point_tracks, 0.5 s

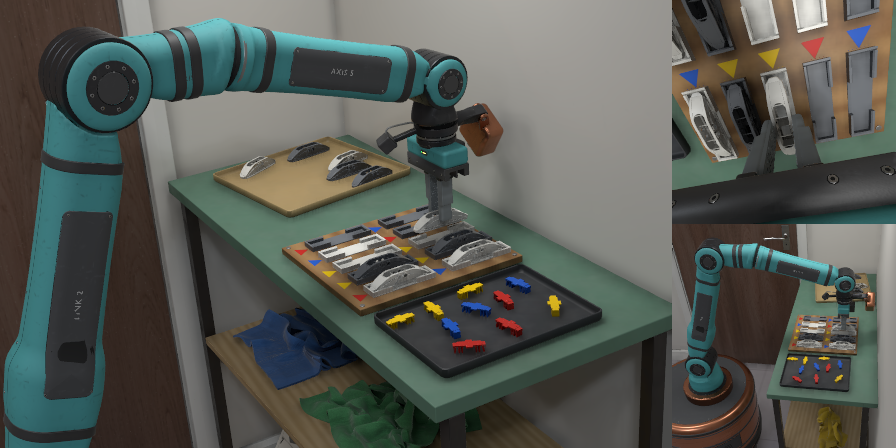R 171 -23 1744, 9 91 40, -47 -32 82, 20. Camera 761, -9 -91 -40
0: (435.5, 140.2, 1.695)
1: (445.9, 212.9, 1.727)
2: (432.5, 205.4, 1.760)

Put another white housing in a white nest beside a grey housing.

0: (436.3, 152.8, 1.704)
1: (443.2, 222.9, 1.744)
2: (436.5, 219.0, 1.760)
